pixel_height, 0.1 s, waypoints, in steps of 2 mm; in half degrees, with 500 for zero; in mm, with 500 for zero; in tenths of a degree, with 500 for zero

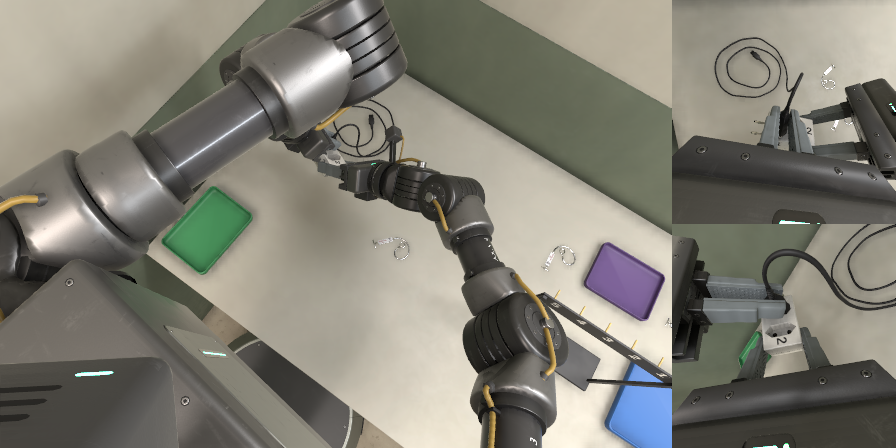R 27 821 386, -67 58 46, 74 56 38, 45. L 23 794 430, 52 83 22, 50 -8 -86, 13. Base. Camera 1770, 4 95 30, 100 -4 0

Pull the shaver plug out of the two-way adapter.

R331168472497498499490 L332138490500499499487 B500500500
